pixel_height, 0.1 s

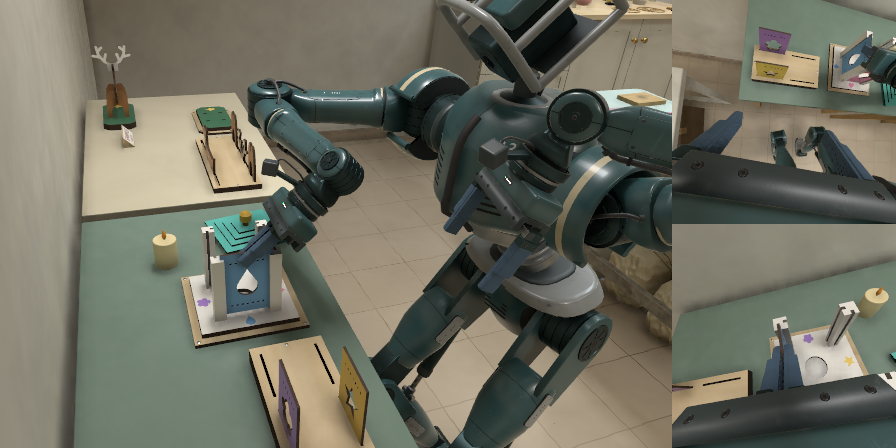R -117 538 797, -70 66 -25, -34 0 94, 3. L 197 401 630, -44 90 -1, -21 -9 97, 110. Base. Camera 671, 3 50 86, 100 -6 0

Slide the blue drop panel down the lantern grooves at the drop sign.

R246261125500500500497 L470251270 B500500500
